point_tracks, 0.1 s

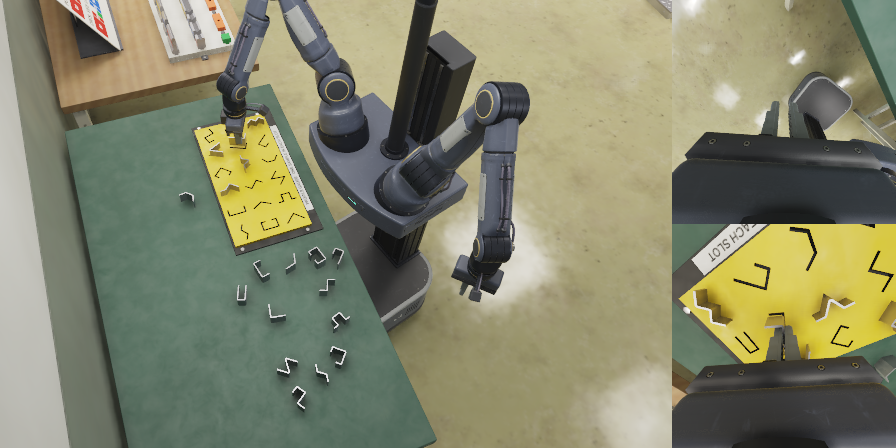R -305 -268 1823, -5 54 84, -5 84 -55, 2. L 335 174 1474, -6 54 84, -91 -38 18, 13. Base. Camera 1457, 6 -54 -84
0: (234.7, 111.1, 1.722)
1: (238.6, 135.3, 1.829)
2: (237.6, 140.6, 1.816)
10: (479.2, 268.6, 1.374)
11: (460.3, 288.5, 1.477)
12: (472.7, 293.7, 1.471)
base: (0.000, 0.000, 0.000)

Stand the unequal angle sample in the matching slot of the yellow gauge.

0: (234.9, 112.6, 1.727)
1: (238.8, 136.9, 1.834)
2: (237.9, 141.7, 1.823)
